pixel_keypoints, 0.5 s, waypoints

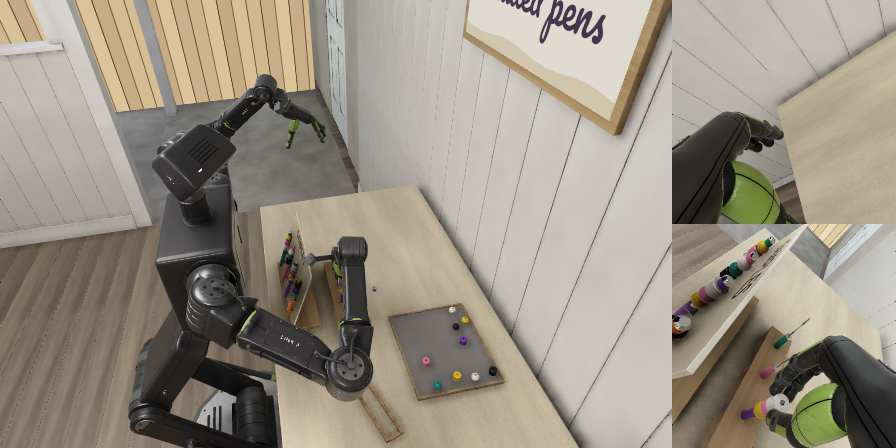R 15 155 1255, 5 79 62, -18 -60 78, 12, tips 15 32 124, 23 59 125, 6 60 125, -10 43 55, -22 42 51. L -101 -272 1471, 5 79 62, -95 22 -21, 96, tips 15 12 123, 21 -106 124, 4 -106 125, -13 -107 122, -28 -104 102. Base. Camera 1035, -5 -79 -62

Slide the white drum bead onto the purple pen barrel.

R502531500506589494502570505t500491500i500511500m500509500r500496504l501497503 L465326500452382500485372500t500500500
